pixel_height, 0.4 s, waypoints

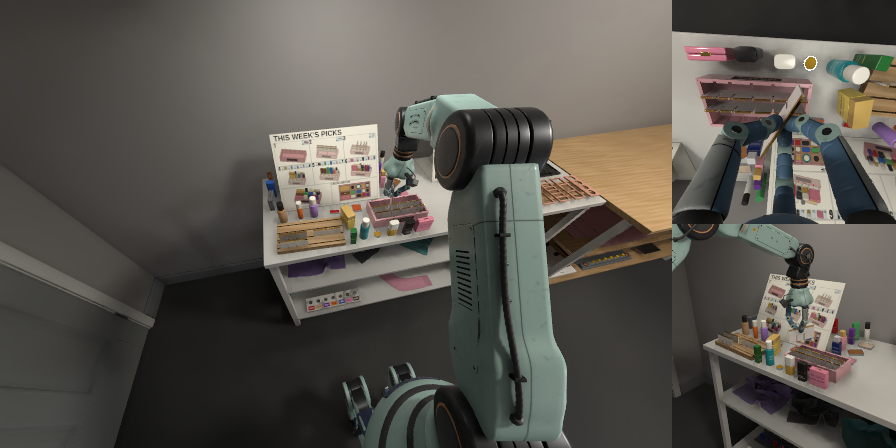R 199 535 590, -1 100 0, -97 0 25, 1, tips 0 -10 146, 6 4 146, -6 4 146. Base. Camera 693, 0 77 64, 100 0 0

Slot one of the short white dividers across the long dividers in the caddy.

R410189138501460499499t500509495i490493494m510494494
